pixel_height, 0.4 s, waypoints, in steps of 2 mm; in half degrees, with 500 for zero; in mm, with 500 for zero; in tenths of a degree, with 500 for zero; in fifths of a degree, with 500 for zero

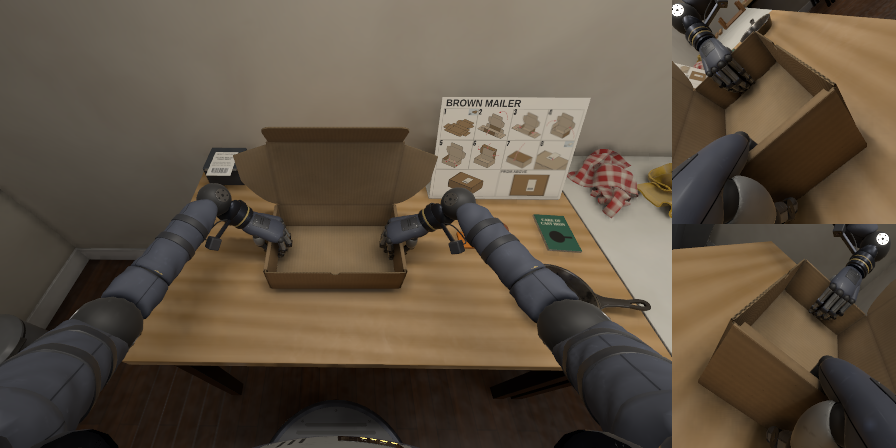R 156 666 419, -7 100 1, -100 -7 -1, 4, tips 15 32 124, 23 51 126, 4 52 125, -13 52 122, -28 52 110. L -165 667 425, 2 100 2, -100 2 5, 5, tips 14 -38 123, 21 -58 125, 4 -58 124, -12 -58 121, -28 -56 109. Base. Head 0 52. Camera 1465, 0 79 62, 100 0 0

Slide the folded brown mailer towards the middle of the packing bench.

R392253399500500500496t500500500i499499500m500500500r500500500l500500500 L275251399500500500498t500500500i499500500m500500500r500499500l500499500 E499500
